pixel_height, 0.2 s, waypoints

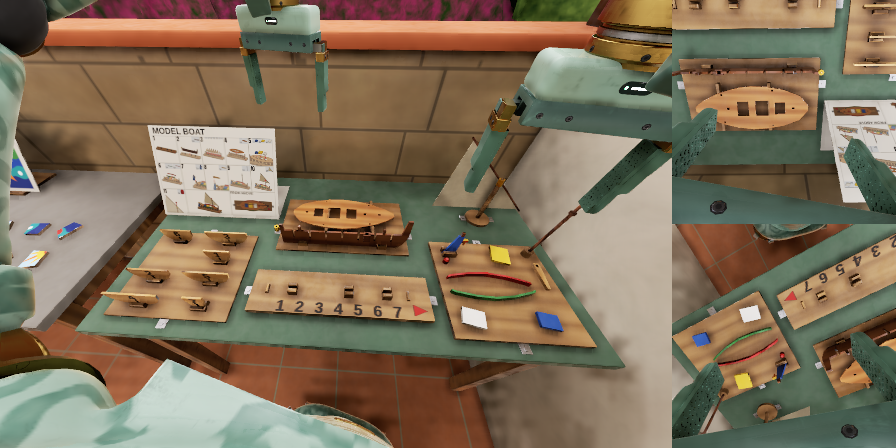R 218 158 198, 0 100 -1, -96 0 30, 110. L -82 143 437, 0 100 0, -96 0 29, 110. Base. Head 17 47. Camera 572, 0 73 68, 100 0 0

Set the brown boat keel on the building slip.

R531187416501500500500 L289098429500500500500 B501499502
